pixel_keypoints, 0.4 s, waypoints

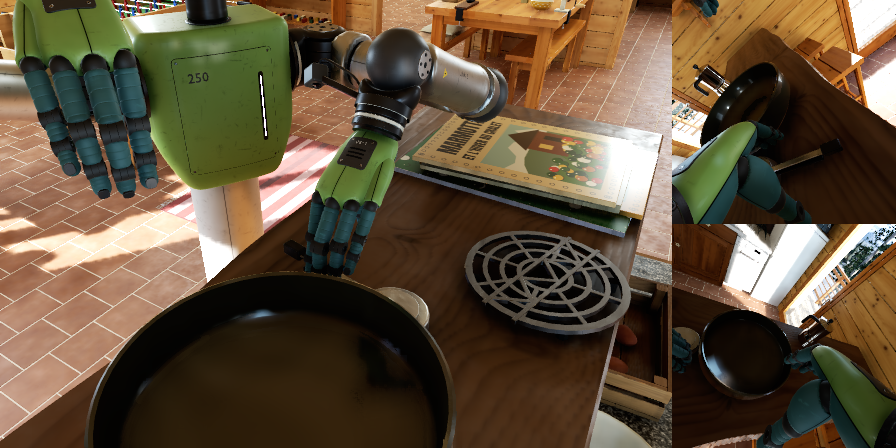R -175 -65 439, 1 83 55, 47 48 -74, 96, tips 15 -12 123, 21 106 124, 4 106 125, -13 107 122, -28 104 102. L 6 24 637, 1 83 55, 51 -48 71, 96, tips 15 12 123, 21 -106 124, 4 -106 125, -13 -107 122, -28 -104 102. Camera 1542, -1 -83 -55

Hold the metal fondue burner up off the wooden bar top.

L536411463534506480534597453
